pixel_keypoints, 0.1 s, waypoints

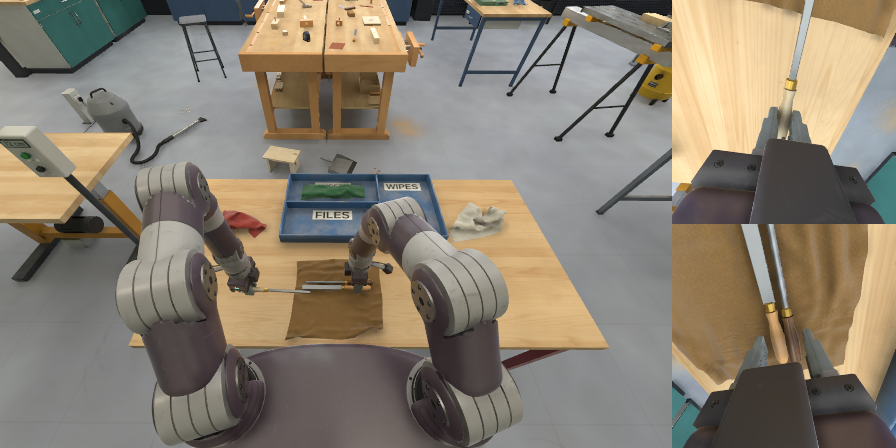R 73 202 917, 0 61 79, 1 -79 61, 52. L -275 206 848, 0 62 79, -5 79 -61, 19. Base. Head 0 52. Camera 1683, 0 -61 -79

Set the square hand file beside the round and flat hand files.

R522559497520599498519570498 L405567500415600504417587497 B500500500 E502500
